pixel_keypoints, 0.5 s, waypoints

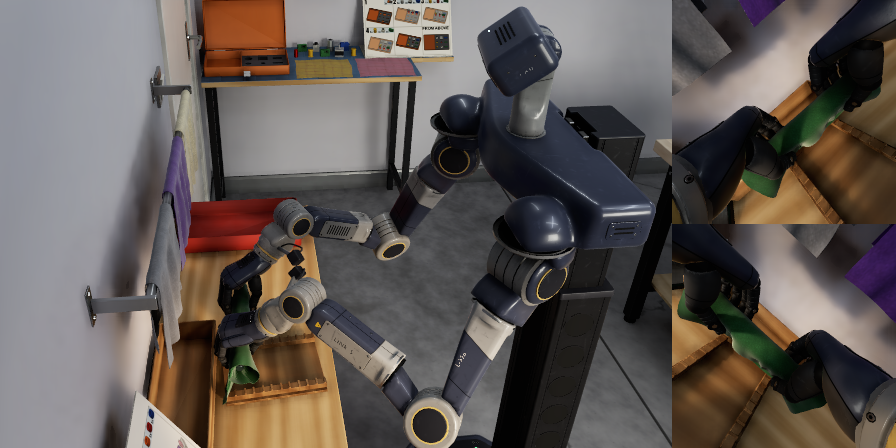R -208 193 1448, -10 91 40, -92 7 -39, 15, tips 18 30 124, 21 64 126, 4 56 127, -13 53 123, -28 54 109. L -194 257 1348, -13 75 65, 98 21 -5, 14, tips 18 -32 123, 21 -66 126, 3 -58 126, -13 -55 122, -28 -56 110. Base. Camera 1057, 1 -84 -54

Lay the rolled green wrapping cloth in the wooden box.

R405557500408629498398632502t499522493i499485495m501488495r501497499l501499500 L405629499407691498397688498t500473489i499520493m501511495r501502499l501501500 B503516500
